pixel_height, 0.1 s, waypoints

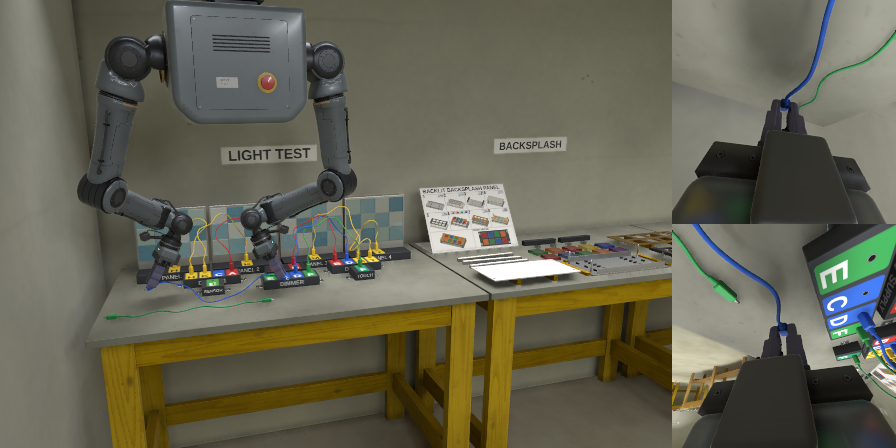R -195 521 1613, 43 90 -1, 4 -1 100, 12. L -596 516 1525, -42 87 -24, 52 1 -86, 12. Base. Camera 595, 0 21 98, 100 2 0

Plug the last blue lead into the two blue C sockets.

R280261109506526527488 L164266117518476480488 B500500500
